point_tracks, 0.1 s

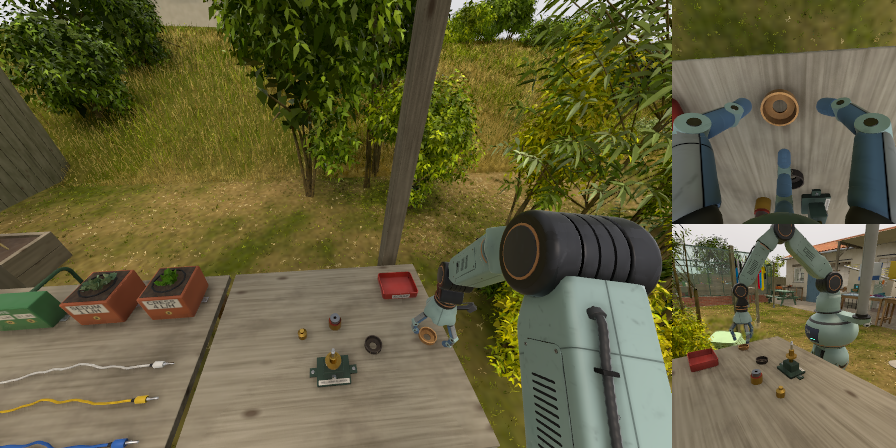R 311 342 746, 0 81 58, -48 51 -71, 82, tips 0 -49 147, 43 25 146, -42 25 146. Base. Camera 1576, 0 -81 -59
0: (440.9, 306.3, 0.676)
1: (433.8, 315.8, 0.782)
2: (428.0, 342.4, 0.710)
3: (0.000, -0.049, 0.147)
4: (0.043, 0.025, 0.146)
5: (-0.042, 0.025, 0.146)
base: (0.000, 0.000, 0.000)

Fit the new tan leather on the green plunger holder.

0: (438.7, 308.7, 0.689)
1: (431.7, 319.0, 0.792)
2: (426.4, 342.7, 0.726)
3: (0.000, -0.044, 0.147)
4: (0.038, 0.023, 0.146)
5: (-0.038, 0.022, 0.146)
